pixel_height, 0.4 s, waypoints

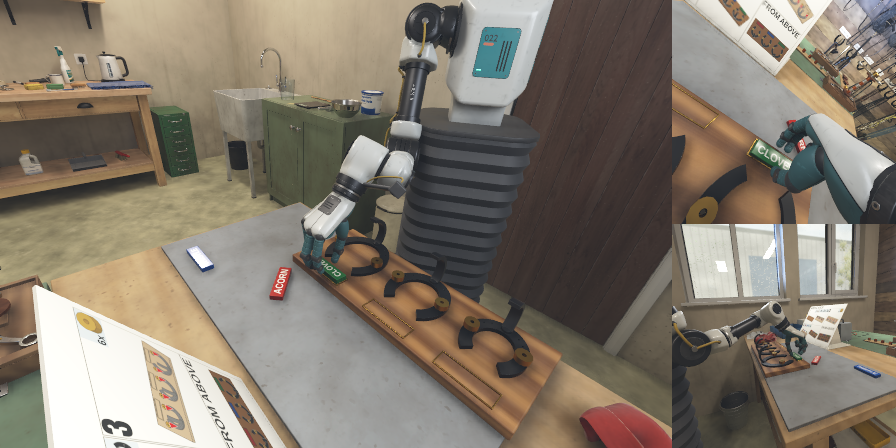R 0 392 528, 0 100 0, -74 0 -67, 29, tips 15 25 124, 24 69 126, 6 69 125, -10 41 62, -22 40 56. Base. Camera 447, 2 50 87, 100 -5 0

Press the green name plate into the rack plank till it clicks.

R319262059500500500501t500500500i500499500m500500500r500500503l501500503 B500500500
